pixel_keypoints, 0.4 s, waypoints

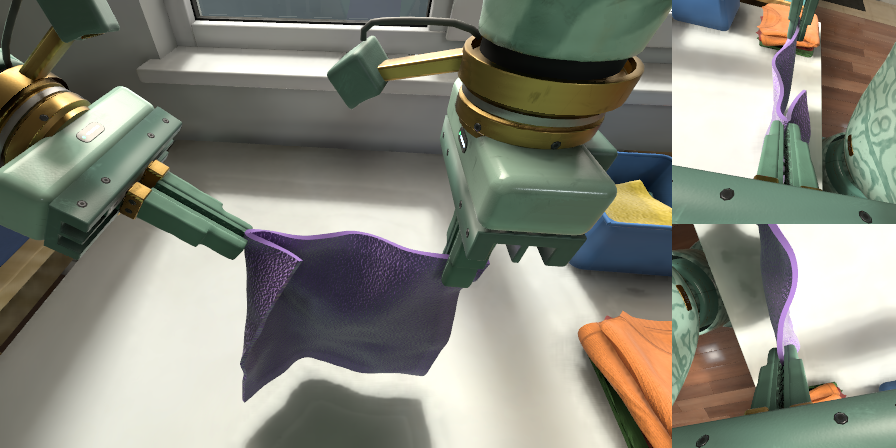R 92 32 248, 0 70 71, 10 -71 70, 3. L -82 10 254, 78 51 37, -13 71 -69, 4. Base. Head 6 46. Camera 462, 0 -70 -72

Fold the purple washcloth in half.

R654375696609570643606544624 L269401661403535633414501636 B500500500 E501500
